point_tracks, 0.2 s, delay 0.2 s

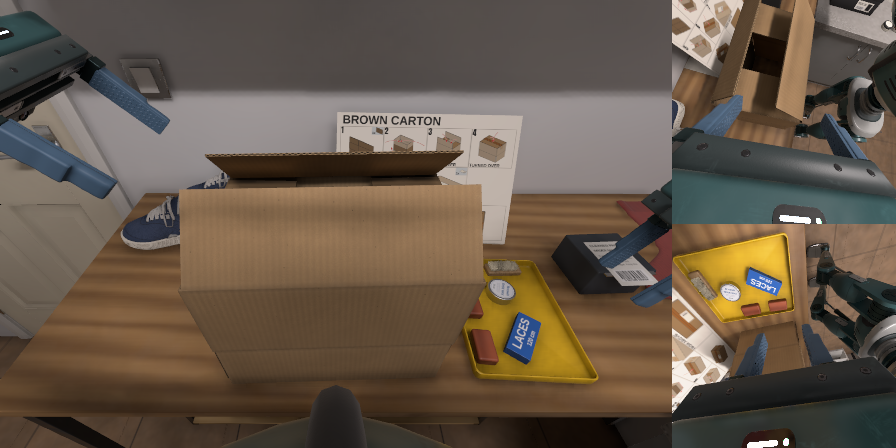R 367 67 384, -35 70 62, 1 67 -74, 49. L -200 -75 298, 67 53 51, 2 68 -74, 110. Base. Head 0 42. Camera 547, 0 -74 -67
0: (741.2, 206.2, 0.309)
1: (609.4, 255.7, 0.409)
2: (649.7, 300.2, 0.358)
10: (-29.8, 42.5, 0.236)
11: (91.4, 184.6, 0.250)
12: (155.9, 117.4, 0.345)
base: (0.000, 0.000, 0.000)
head: (0.000, 0.733)

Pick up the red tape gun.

0: (741.7, 206.5, 0.310)
1: (609.8, 255.8, 0.410)
2: (650.2, 300.2, 0.359)
10: (-27.0, 41.9, 0.236)
11: (94.0, 184.3, 0.250)
12: (157.8, 117.2, 0.345)
base: (0.014, -0.037, 0.000)
